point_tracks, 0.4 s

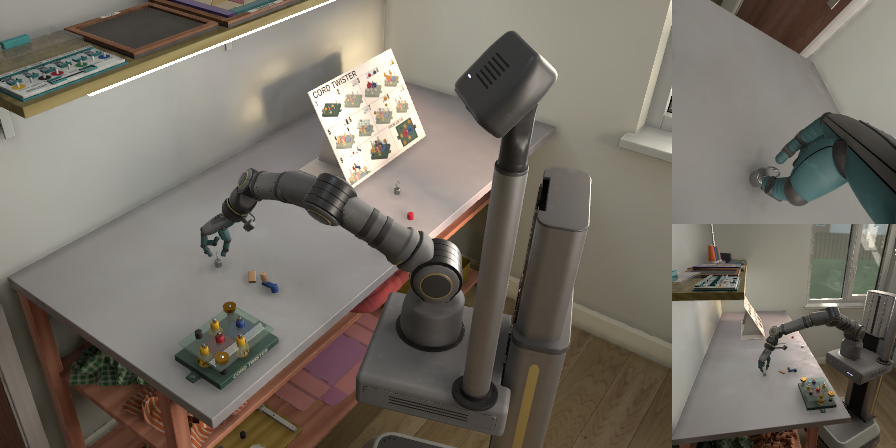R -296 71 1784, 0 83 56, -100 1 -1, 10, tips 13 23 104, 13 55 105, 5 36 62. Base. Camera 1110, 0 -82 -57
0: (210.8, 211.2, 1.716)
1: (221.4, 251.6, 1.784)
2: (209.4, 251.7, 1.784)
3: (0.013, 0.023, 0.104)
4: (0.013, 0.055, 0.105)
5: (0.005, 0.036, 0.062)
base: (0.000, 0.000, 0.000)

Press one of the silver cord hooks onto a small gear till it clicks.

0: (211.3, 215.6, 1.724)
1: (222.0, 255.6, 1.792)
2: (209.9, 255.6, 1.792)
5: (0.005, 0.037, 0.062)
